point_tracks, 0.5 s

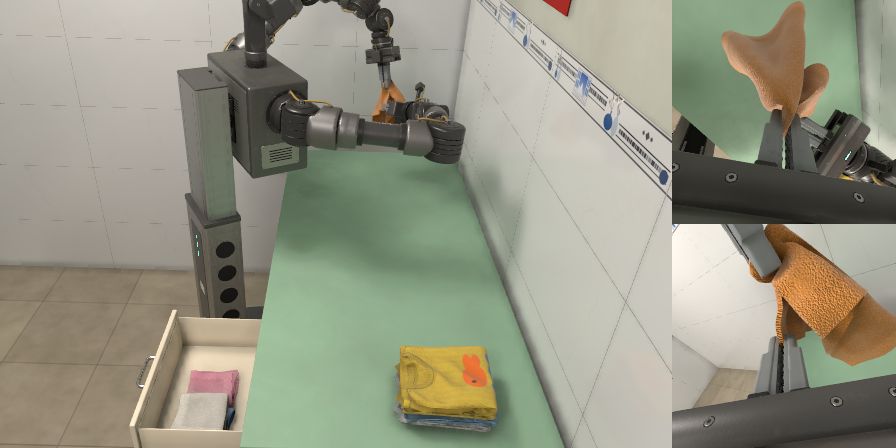R 172 -396 1980, -50 -27 82, 84 6 54, 3. L 170 -477 1988, 13 94 31, 79 9 -61, 5. Base. Camera 1838, 3 -85 -53
0: (407.0, 110.4, 1.881)
1: (382.9, 106.0, 1.974)
2: (388.3, 107.1, 1.986)
10: (381.1, 46.8, 1.951)
11: (387.8, 83.0, 1.981)
12: (381.7, 83.4, 1.996)
base: (0.000, 0.000, 0.000)

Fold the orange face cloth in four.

0: (410.3, 97.5, 1.853)
1: (387.7, 105.4, 1.956)
2: (392.7, 105.2, 1.965)
10: (377.2, 49.4, 1.963)
11: (384.5, 85.2, 1.981)
12: (380.1, 85.9, 1.995)
